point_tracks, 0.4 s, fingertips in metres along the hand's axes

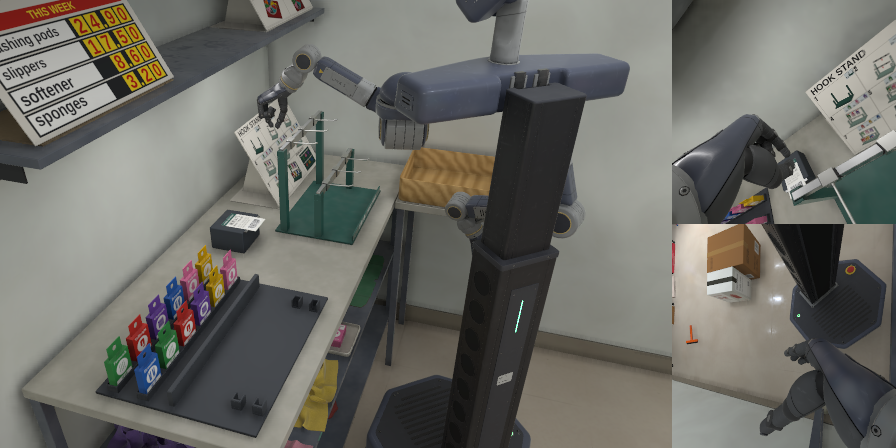R 527 108 1724, 86 25 44, -21 97 -15, 96, tips 15 -12 123, 21 106 124, 4 106 125, -13 107 122, -28 104 102. L -186 -298 1668, -2 87 50, 95 17 -26, 0, tips 16 -36 123, 17 -55 124, 6 -43 72, -10 -41 65, -21 -39 58. Base. Camera 944, 1 -86 -51
0: (476.6, 249.1, 1.671)
1: (508.8, 239.9, 1.732)
2: (502.6, 276.5, 1.715)
3 thumb: (0.015, -0.012, 0.123)
4 index: (0.021, 0.106, 0.124)
5 middle: (0.004, 0.106, 0.125)
6 ring: (-0.013, 0.107, 0.122)
7 little: (-0.028, 0.104, 0.102)
10: (271.2, 83.3, 1.608)
11: (275.8, 123.5, 1.666)
12: (269.7, 122.7, 1.671)
13 thumb: (0.016, -0.036, 0.123)
14 index: (0.017, -0.055, 0.124)
15 middle: (0.006, -0.043, 0.072)
16 ring: (-0.010, -0.041, 0.065)
17 little: (-0.021, -0.039, 0.058)
base: (0.000, 0.000, 0.000)

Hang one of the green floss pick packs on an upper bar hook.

0: (476.6, 249.0, 1.671)
1: (508.9, 239.8, 1.732)
2: (502.7, 276.5, 1.715)
10: (257.2, 98.4, 1.535)
11: (263.6, 140.1, 1.591)
12: (255.0, 138.9, 1.598)
13 thumb: (0.014, -0.031, 0.124)
14 index: (0.015, -0.062, 0.125)
15 middle: (0.006, -0.043, 0.075)
16 ring: (-0.010, -0.041, 0.067)
17 little: (-0.021, -0.039, 0.060)
